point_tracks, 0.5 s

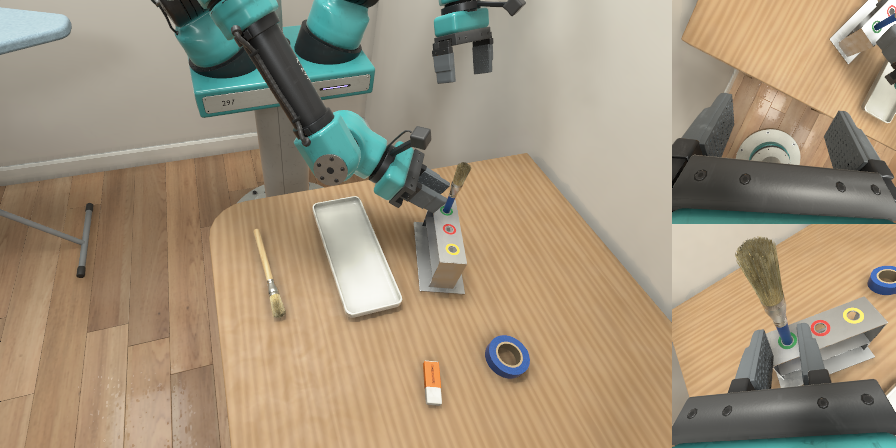R 174 -50 683, 87 47 15, -30 74 -60, 28. L 250 -296 765, 19 91 36, -83 35 -44, 94. Camera 1390, 5 -62 -78
0: (376.1, 159.8, 0.665)
1: (437.3, 184.6, 0.697)
2: (433.3, 203.9, 0.668)
10: (459.1, 1.5, 0.721)
11: (443.2, 75.9, 0.739)
12: (483.2, 65.6, 0.790)

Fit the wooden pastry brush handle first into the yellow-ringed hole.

0: (346.0, 135.7, 0.636)
1: (400.1, 178.5, 0.680)
2: (389.3, 196.7, 0.654)
10: (459.2, 1.5, 0.721)
11: (443.3, 75.9, 0.739)
12: (483.3, 65.6, 0.790)
